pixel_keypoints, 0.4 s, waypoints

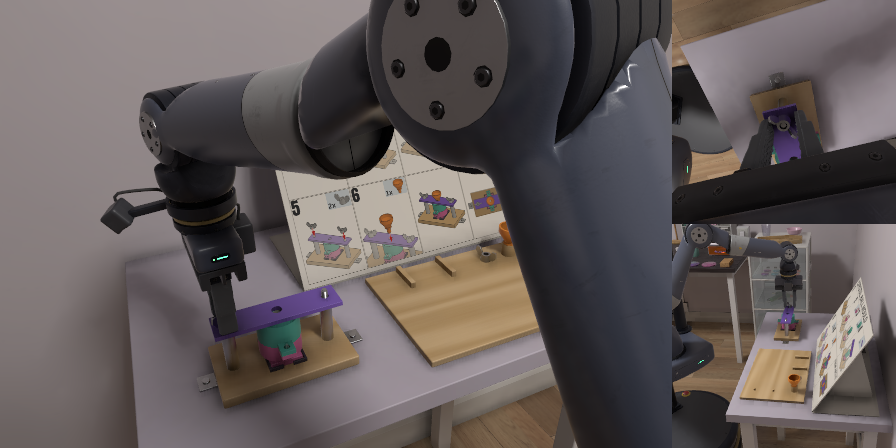R -129 102 578, 4 88 48, -42 -42 81, 28. Camera 450, -5 -88 -47

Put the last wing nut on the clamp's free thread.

R372468488395627488385593489
